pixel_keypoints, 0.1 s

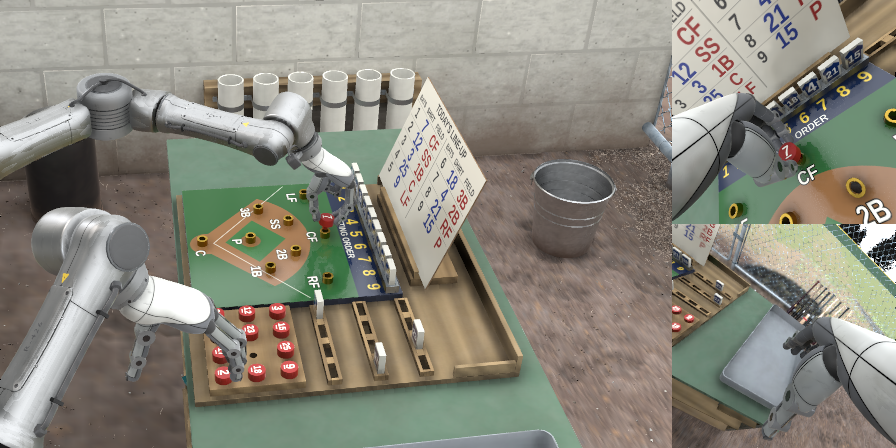R -189 172 1222, -5 82 57, 98 -6 18, 104, tips 9 -10 133, 25 112 135, 7 113 135, -11 113 131. L -18 -17 1967, -17 82 55, -97 -4 -25, 22, tips 15 -32 134, 26 -70 135, 7 -69 135, -11 -47 60. Base. Camera 2039, 5 -82 -57

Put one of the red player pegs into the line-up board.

R344593500297712500397699500t500500500 L500413502484489503496490501t499480494i498510497m499510496r500500500 B500500500
